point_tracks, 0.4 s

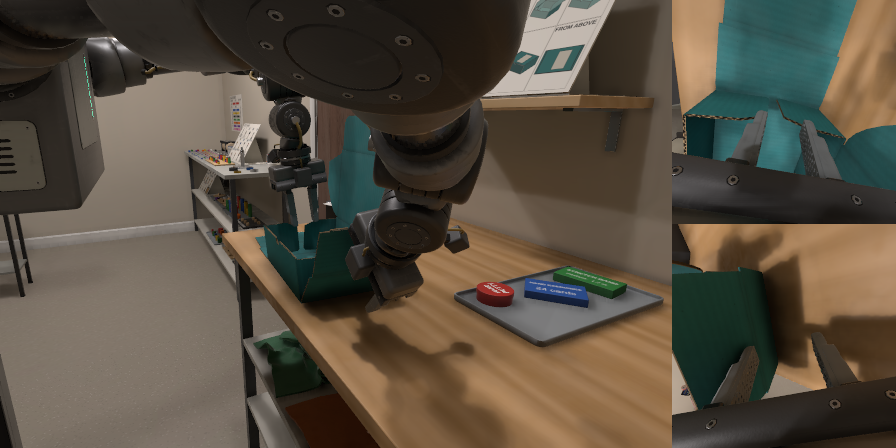R 42 87 591, -19 50 84, 35 84 -42, 58. L -69 -13 880, 12 94 31, 91 -23 35, 37. Base. Camera 297, 0 -97 -26
0: (388.7, 245.2, 0.489)
1: (354.1, 259.1, 0.607)
2: (374.6, 307.4, 0.574)
10: (295.0, 162.3, 0.843)
11: (315.5, 214.0, 0.890)
12: (291.2, 220.0, 0.870)
base: (0.000, 0.000, 0.000)

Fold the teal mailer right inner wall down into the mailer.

0: (359.0, 218.6, 0.542)
1: (338.4, 233.8, 0.663)
2: (362.1, 274.3, 0.633)
10: (295.0, 168.9, 0.847)
11: (315.0, 220.4, 0.894)
12: (289.3, 226.2, 0.872)
